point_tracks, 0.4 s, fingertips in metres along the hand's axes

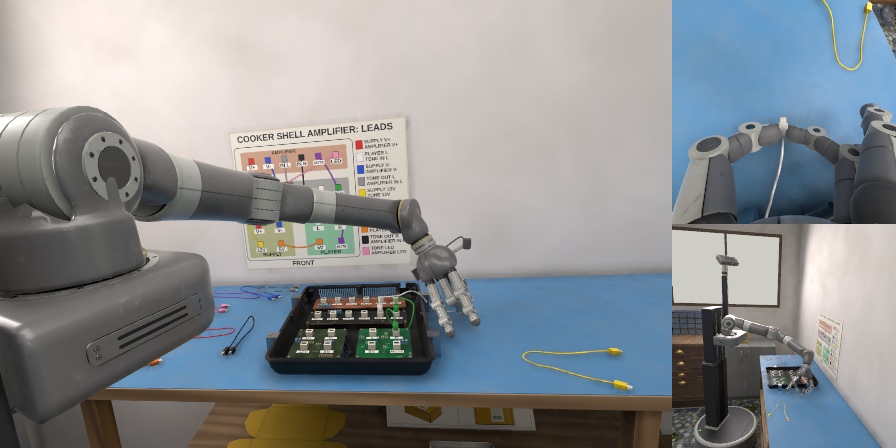R 323 210 903, 54 83 -16, -45 12 -89, 4, tips 0 -15 158, 30 105 171, 0 12 160, -30 110 169. Base. Camera 437, -8 -98 -19
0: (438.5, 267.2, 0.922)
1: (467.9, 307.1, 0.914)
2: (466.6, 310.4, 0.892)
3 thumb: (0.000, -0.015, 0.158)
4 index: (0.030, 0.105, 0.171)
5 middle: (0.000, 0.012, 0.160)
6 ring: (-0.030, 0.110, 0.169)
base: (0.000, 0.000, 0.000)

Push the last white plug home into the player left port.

0: (438.2, 259.5, 0.919)
1: (467.6, 299.8, 0.909)
2: (466.5, 302.3, 0.891)
3 thumb: (0.000, -0.013, 0.156)
4 index: (0.030, 0.104, 0.172)
5 middle: (0.000, 0.008, 0.158)
6 ring: (-0.030, 0.101, 0.173)
